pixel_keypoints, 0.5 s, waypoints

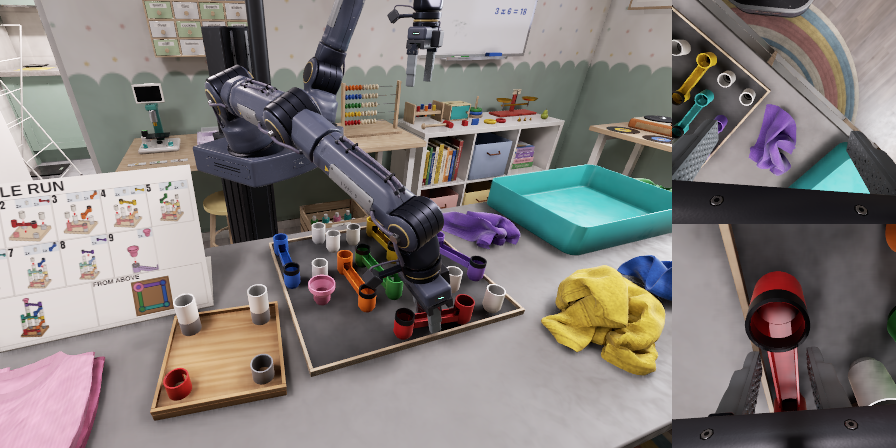R 176 178 657, 24 80 55, -30 -47 83, 38. L 222 -386 914, -1 87 50, 56 -41 72, 110. Base. Camera 1298, 1 -87 -50

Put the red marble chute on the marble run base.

R584569501595647514586627488 L588206500 B500500500
